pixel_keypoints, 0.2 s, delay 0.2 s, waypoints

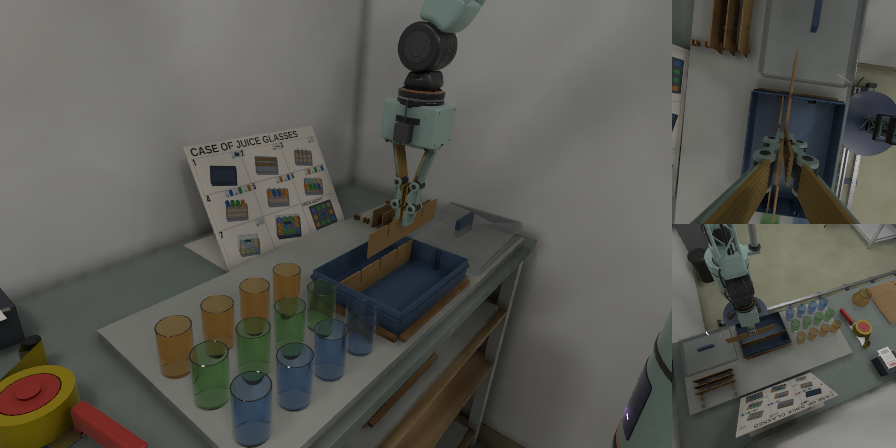R 149 -19 943, -6 90 43, 77 31 -56, 2. Camera 1363, 5 -91 -40

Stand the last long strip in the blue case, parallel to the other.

R581432424569514423576517427
